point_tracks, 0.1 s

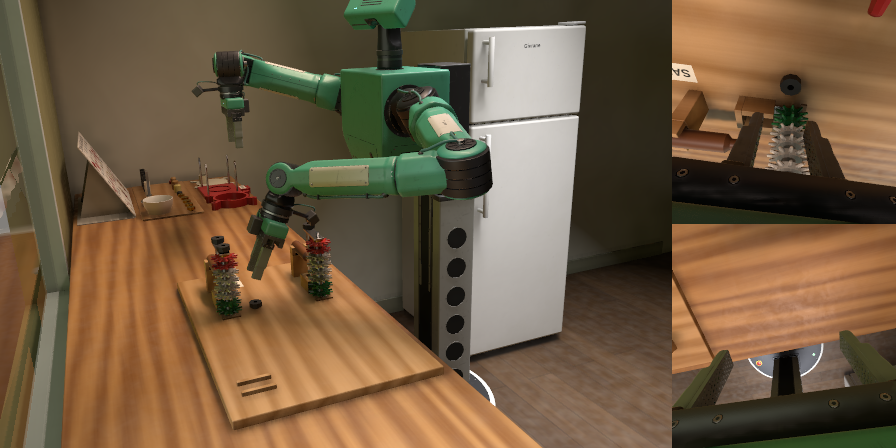R -285 -236 1710, 4 95 30, -32 -27 91, 110. L -175 99 1309, -35 93 14, 32 26 -91, 42. Base. Camera 580, -4 -95 -30
0: (230.5, 96.5, 1.674)
1: (238.5, 143.0, 1.651)
2: (230.6, 136.3, 1.769)
10: (272.5, 217.4, 1.291)
11: (257.1, 273.7, 1.281)
12: (251.4, 264.2, 1.337)
base: (0.000, 0.000, 0.000)

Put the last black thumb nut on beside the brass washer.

0: (230.5, 96.5, 1.674)
1: (238.5, 143.1, 1.651)
2: (230.5, 136.4, 1.769)
10: (269.5, 231.1, 1.306)
11: (257.8, 287.7, 1.284)
12: (245.5, 279.2, 1.335)
